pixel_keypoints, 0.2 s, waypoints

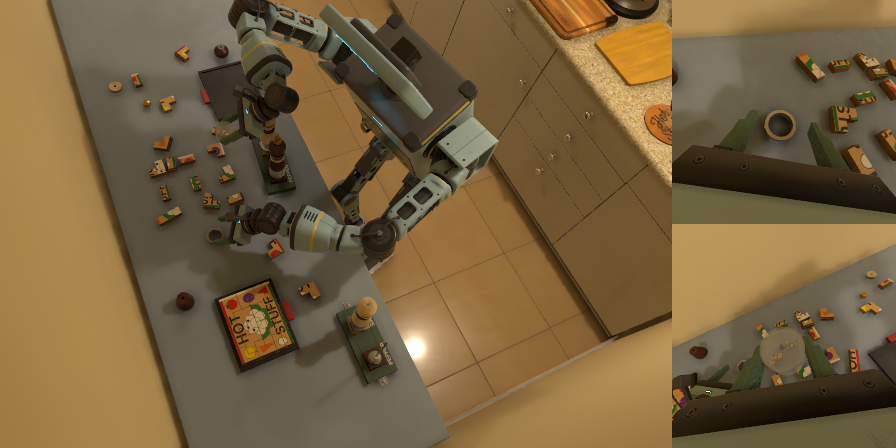R -314 -260 1470, -82 35 45, -15 -90 41, 51. L -354 20 1580, -82 17 54, 11 -89 44, 70. Base. Camera 1514, 10 -43 -90

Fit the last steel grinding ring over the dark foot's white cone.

R420334500390375501388348499 L408503516384494515378533515 B500500500
